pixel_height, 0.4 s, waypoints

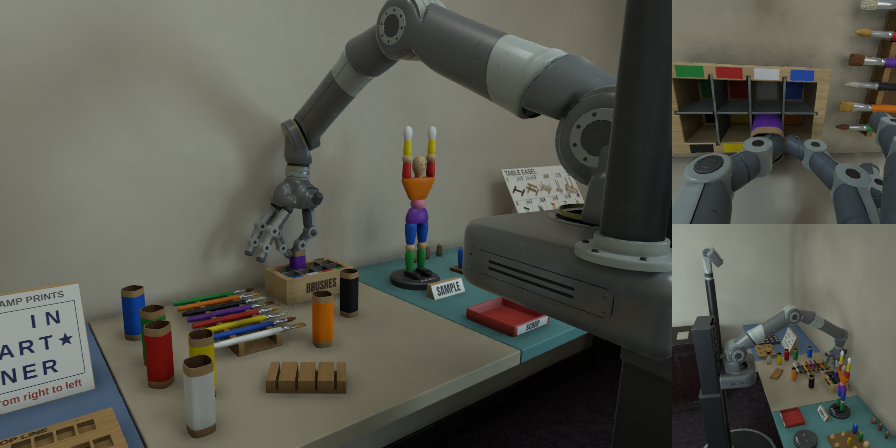R -107 292 1127, -9 99 -6, -82 -10 -56, 0, tips 0 -11 175, 30 94 177, 0 8 177, -30 96 176. Base. Camera 403, 0 20 98, 100 0 0

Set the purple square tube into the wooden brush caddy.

R291249111500500500504t500495500i500501499m500505501r500500500 B500500500
